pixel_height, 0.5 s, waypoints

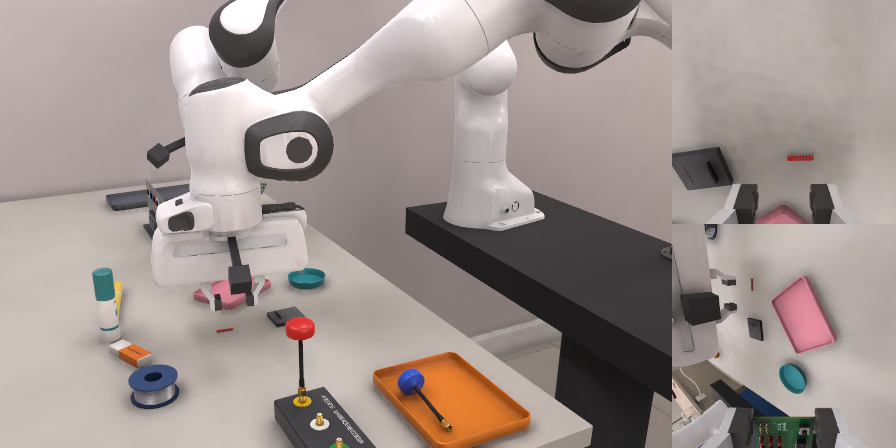R -178 279 1011, 25 77 -59, -30 64 71, 39. L -140 377 805, 1 100 0, -96 1 -27, 33. Camera 425, 0 32 95, 100 1 0

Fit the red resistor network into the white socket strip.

R224186146500500500490 L221296048500499500500
